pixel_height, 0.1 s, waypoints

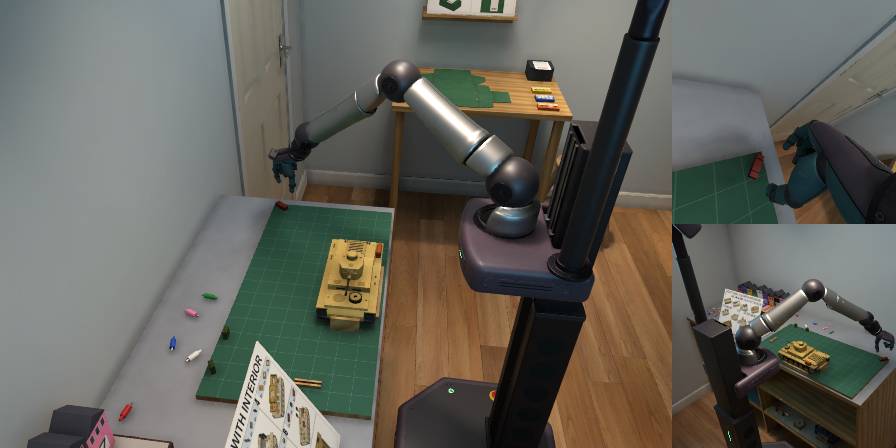R -158 909 1496, 1 100 0, -62 0 78, 36, tips 15 12 125, 15 82 125, 6 43 74, -10 40 66, -21 39 60. Base. Camera 1010, 0 58 82, 100 0 0

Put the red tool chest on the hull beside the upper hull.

R283191068499484501501t500500500i500498500m501500500r500501500l500499500 B499500500
